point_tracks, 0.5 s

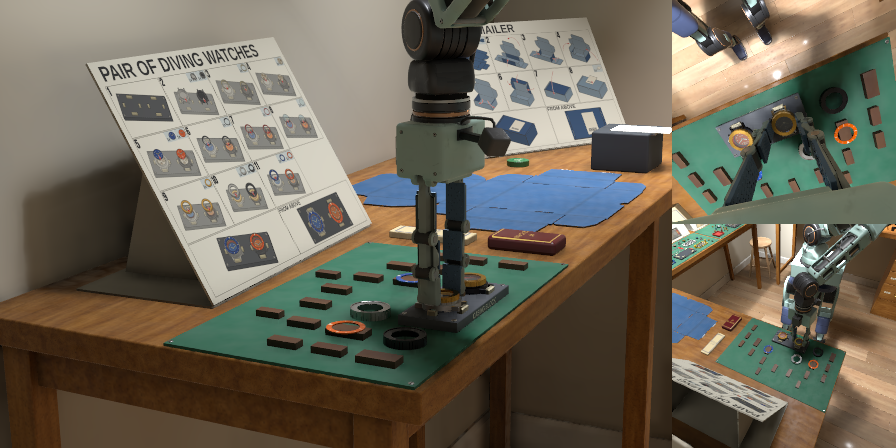R 119 63 1267, 2 97 22, -59 19 -78, 40. Base. Camera 399, -2 -97 -23
0: (440.3, 174.3, 1.240)
1: (454.1, 272.7, 1.290)
2: (426.5, 285.0, 1.243)
base: (0.000, 0.000, 0.000)

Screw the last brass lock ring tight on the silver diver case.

0: (440.1, 174.2, 1.240)
1: (456.3, 271.4, 1.295)
2: (423.6, 286.0, 1.239)
